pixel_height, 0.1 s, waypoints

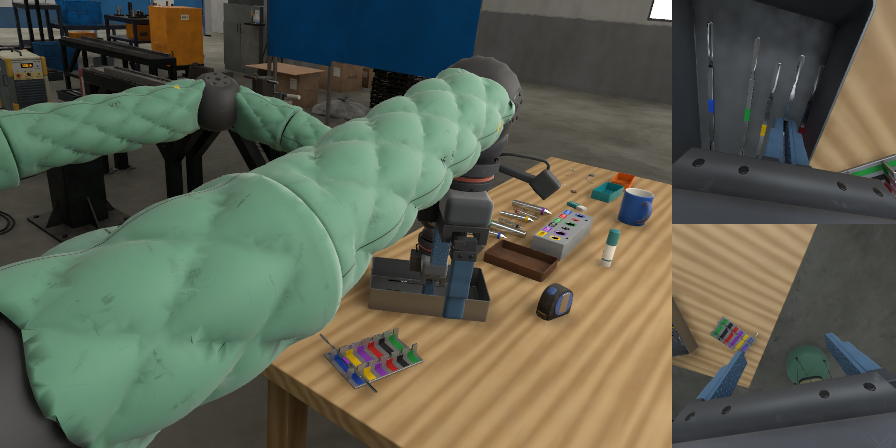R 149 305 542, 0 100 0, -5 0 -100, 110. L 225 586 940, 0 100 0, -11 0 -99, 5. Camera 601, 3 41 91, 100 -6 0

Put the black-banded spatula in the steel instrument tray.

R445278295500500500500 L425301015500501500511
